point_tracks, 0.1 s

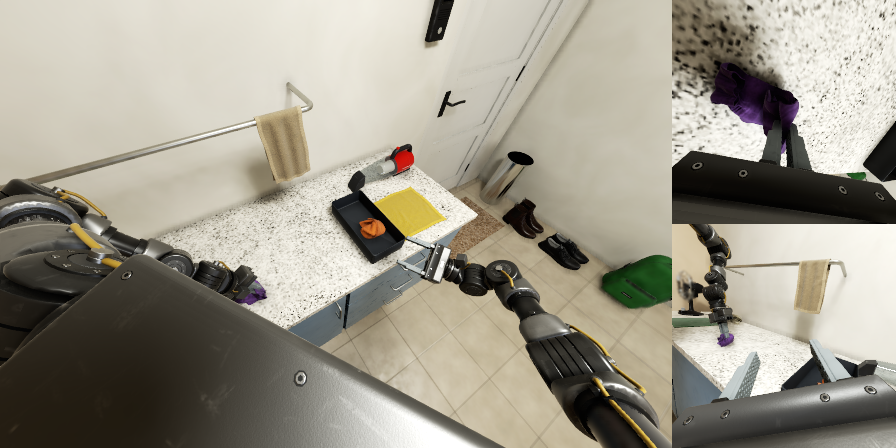R 216 83 697, -90 -39 19, 42 -88 21, 70. L -273 219 762, 28 38 88, 69 -72 9, 8. Base. Head 25 52. Camera 1043, 0 -62 -79
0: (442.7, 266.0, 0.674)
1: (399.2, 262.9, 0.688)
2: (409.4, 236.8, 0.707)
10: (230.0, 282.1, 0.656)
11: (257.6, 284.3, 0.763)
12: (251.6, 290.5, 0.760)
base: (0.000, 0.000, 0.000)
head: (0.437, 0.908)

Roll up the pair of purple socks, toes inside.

0: (442.8, 266.0, 0.675)
1: (399.3, 262.9, 0.688)
2: (409.5, 236.8, 0.707)
10: (220.2, 285.9, 0.651)
11: (252.6, 285.2, 0.755)
12: (247.6, 290.5, 0.756)
head: (0.435, 0.908)
